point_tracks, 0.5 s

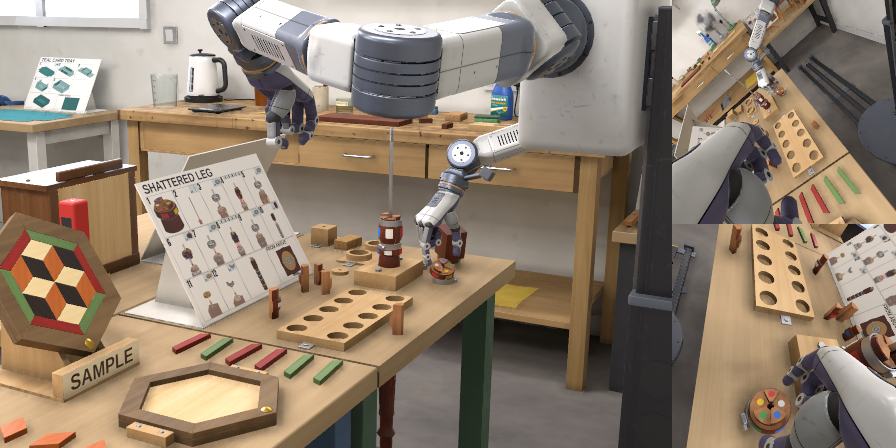R 234 68 2067, 16 96 22, -85 25 -46, 40, tips 15 10 124, 15 85 126, 6 44 73, -10 40 65, -21 39 59. L -65 -112 1408, 0 97 23, -50 20 -85, 23, tips 16 -21 107, 17 -73 108, 6 -44 74, -10 -40 66, -21 -39 59. Base. Camera 587, 0 -97 -23
0: (433.6, 201.1, 2.042)
1: (452.1, 250.3, 2.081)
2: (430.3, 257.5, 2.054)
3: (0.015, 0.010, 0.124)
4: (0.015, 0.085, 0.126)
5: (0.006, 0.044, 0.073)
6: (-0.010, 0.040, 0.065)
7: (-0.021, 0.039, 0.059)
10: (291.0, 67.3, 1.380)
11: (283.7, 150.2, 1.390)
12: (299.0, 146.5, 1.426)
13: (0.016, -0.021, 0.107)
14: (0.017, -0.073, 0.108)
15: (0.006, -0.044, 0.074)
16: (-0.010, -0.040, 0.066)
17: (-0.021, -0.039, 0.059)
base: (0.000, 0.000, 0.000)

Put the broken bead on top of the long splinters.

0: (432.4, 211.1, 2.046)
1: (452.8, 259.2, 2.087)
2: (429.3, 267.6, 2.058)
3: (0.015, 0.006, 0.124)
4: (0.015, 0.087, 0.126)
5: (0.006, 0.044, 0.075)
6: (-0.011, 0.040, 0.066)
7: (-0.021, 0.039, 0.060)
10: (290.9, 67.3, 1.380)
11: (283.7, 150.2, 1.390)
12: (298.9, 146.5, 1.426)
13: (0.017, -0.020, 0.106)
15: (0.007, -0.044, 0.074)
